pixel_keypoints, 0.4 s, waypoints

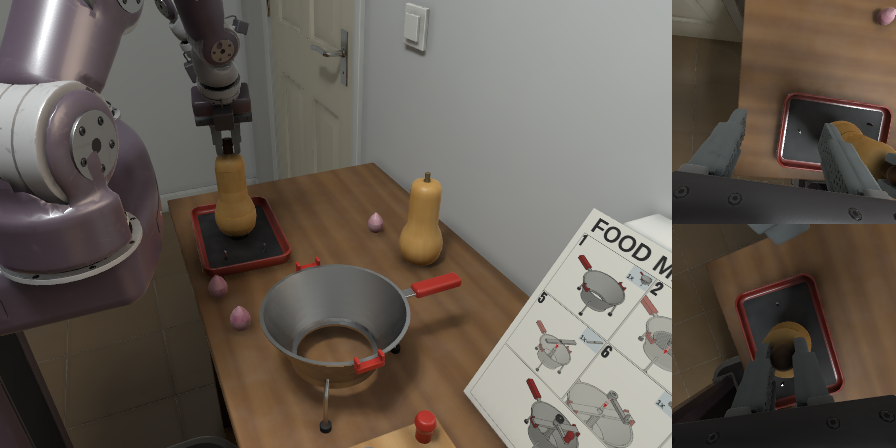R -201 -146 940, -7 59 80, 98 -12 18, 21. L -215 -241 1045, 32 74 58, 31 50 -81, 70. Base. Camera 574, 0 -85 -52

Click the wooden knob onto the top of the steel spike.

R384313506386390507397389503 L368243500 B500500500
